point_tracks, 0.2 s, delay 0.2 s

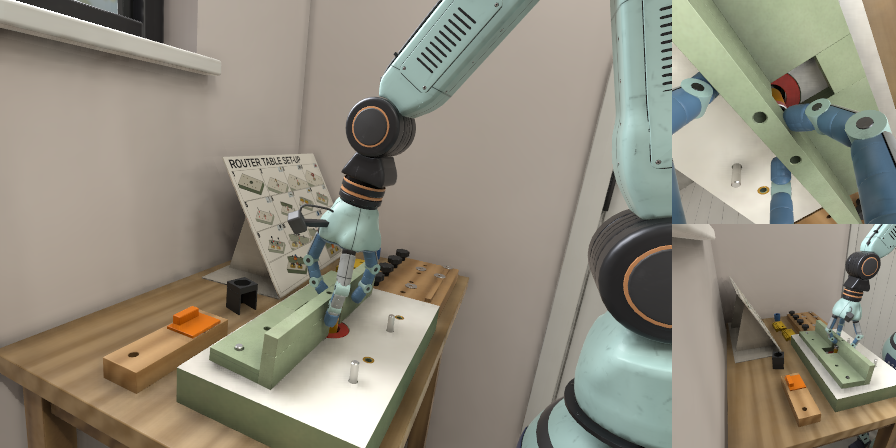R -8 105 595, -27 91 31, -5 -34 94, 60, tips 0 -55 148, 7 4 141, -45 22 148. Base. Camera 312, 10 -97 -23
0: (352.0, 220.1, 0.557)
1: (330.4, 308.2, 0.557)
2: (328.4, 281.2, 0.632)
3: (0.000, -0.055, 0.148)
4: (0.007, 0.004, 0.141)
5: (-0.045, 0.022, 0.148)
base: (0.000, 0.000, 0.000)

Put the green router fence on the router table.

0: (354.8, 221.5, 0.555)
1: (333.3, 311.7, 0.551)
2: (330.7, 281.3, 0.634)
3: (0.000, -0.059, 0.147)
4: (0.042, 0.024, 0.147)
5: (-0.051, 0.030, 0.147)
